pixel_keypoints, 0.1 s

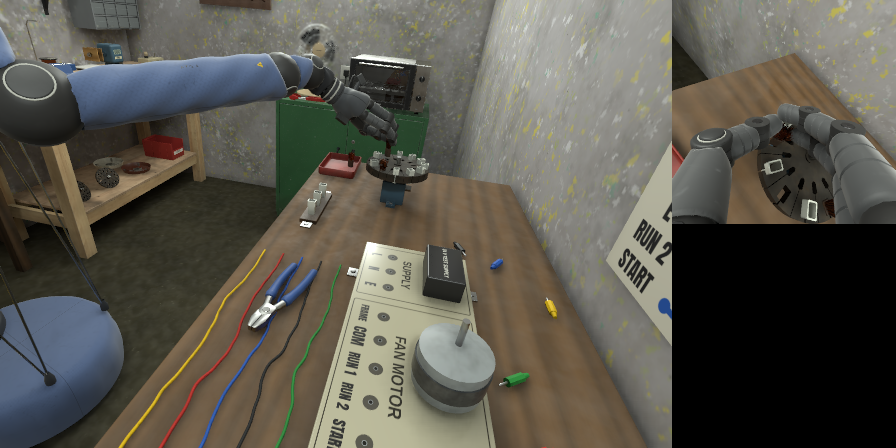R 139 -234 954, 77 46 45, 46 9 -88, 2, tips 0 -14 175, 15 2 175, -15 20 178. Base. Camera 407, 8 -87 -49

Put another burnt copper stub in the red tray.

R513309497546351493549350500t500512494i500497498m500486495 B500500500
